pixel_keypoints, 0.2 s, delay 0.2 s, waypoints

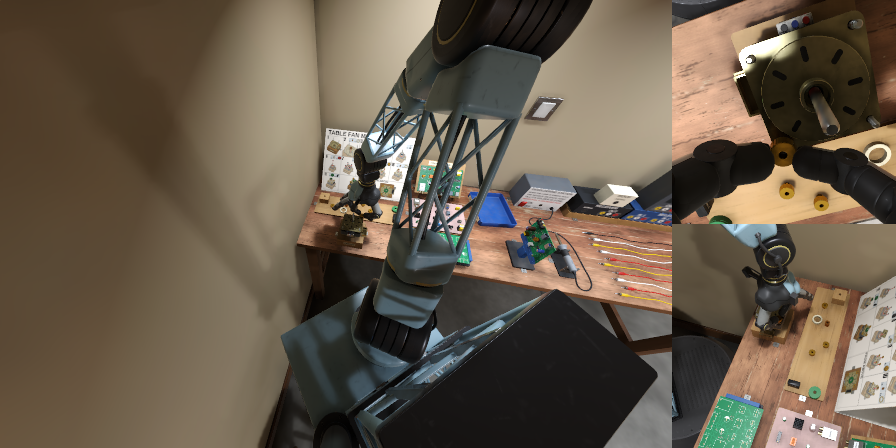R 108 -37 928, 0 60 80, -84 -43 33, 11, tips 0 -19 158, 30 114 166, 0 16 160, -30 114 166. Base. Camera 836, 0 -60 -80

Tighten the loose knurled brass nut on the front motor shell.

R528456502526487503524484501t500515491i500490506m500475484r500491506 B500500500
